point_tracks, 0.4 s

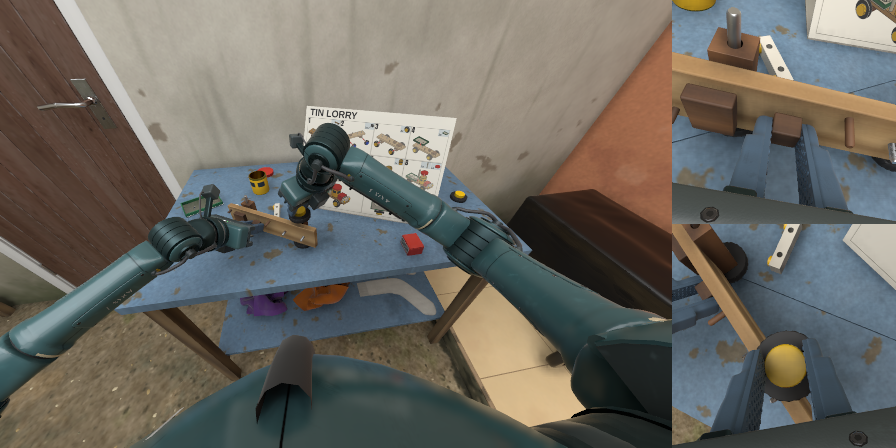R -90 -40 533, -36 38 85, 71 -48 51, 29. L -212 6 583, 30 -10 95, 93 25 -26, 19. Base. Head -9 43. Camera 468, 0 -73 -69
0: (311.0, 178.7, 0.431)
1: (289.0, 210.8, 0.521)
2: (305.4, 201.6, 0.546)
10: (216.8, 231.5, 0.469)
11: (259.9, 227.2, 0.578)
12: (247.3, 223.3, 0.589)
base: (0.000, 0.000, 0.000)
head: (-0.157, 0.756)

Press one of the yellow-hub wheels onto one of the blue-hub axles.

0: (311.3, 182.9, 0.438)
1: (291.4, 212.9, 0.530)
2: (303.9, 205.8, 0.550)
10: (216.7, 231.3, 0.470)
11: (256.7, 226.2, 0.581)
12: (250.3, 224.2, 0.586)
